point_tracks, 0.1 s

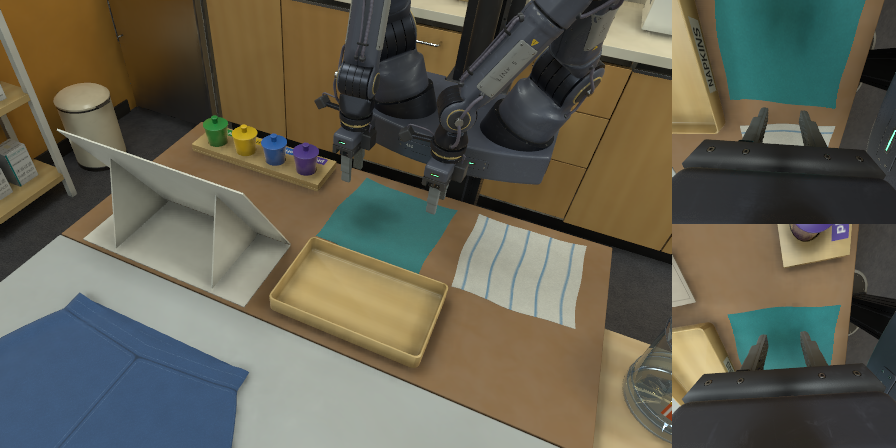R 37 -124 1158, -3 72 69, 49 -59 64, 47. L 215 -50 1089, -3 72 69, 49 -59 64, 45. Base. Camera 822, 3 -73 -69
0: (354.3, 123.5, 1.076)
1: (344.3, 176.4, 1.137)
2: (358.1, 161.3, 1.180)
10: (445.4, 153.9, 1.006)
11: (440.6, 191.3, 1.109)
12: (429.6, 208.2, 1.068)
base: (0.000, 0.000, 0.000)

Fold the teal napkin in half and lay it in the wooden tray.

0: (353.7, 131.3, 1.089)
1: (343.8, 183.2, 1.151)
2: (357.5, 167.9, 1.193)
10: (443.6, 161.8, 1.019)
11: (439.0, 198.0, 1.123)
12: (428.1, 215.0, 1.081)
